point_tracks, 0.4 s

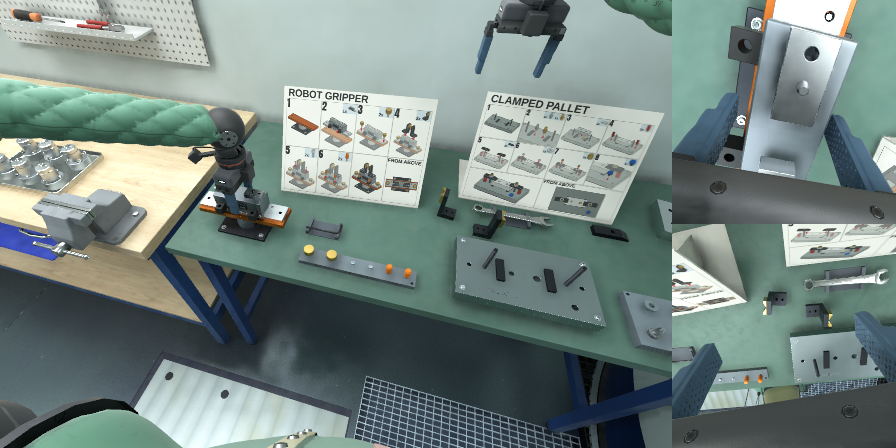R 368 -331 670, 0 65 76, 99 11 -10, 110. L -248 -67 829, -4 65 76, 26 -72 64, 72. Base. Head 8 49. Camera 1548, 0 -64 -76
0: (534.9, 0.7, 0.578)
1: (476.2, 65.6, 0.676)
2: (539.9, 69.5, 0.663)
10: (231.4, 161.1, 0.738)
11: (248.5, 186.3, 0.858)
12: (232.8, 209.8, 0.799)
base: (0.000, 0.000, 0.000)
head: (0.148, 0.861)

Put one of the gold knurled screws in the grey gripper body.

0: (534.5, 1.0, 0.579)
1: (475.9, 65.7, 0.677)
2: (539.4, 69.6, 0.665)
10: (229.1, 153.7, 0.721)
11: (247.0, 180.5, 0.841)
12: (231.9, 204.3, 0.782)
head: (0.148, 0.860)
